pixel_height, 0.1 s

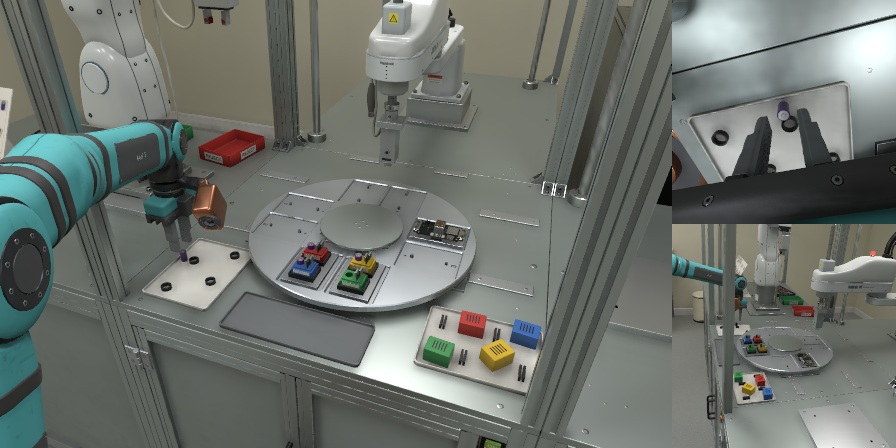R -328 593 861, 0 100 0, 37 0 93, 28. Base. Camera 647, 0 54 84, 100 0 0

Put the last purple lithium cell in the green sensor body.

R181248033 B500500500
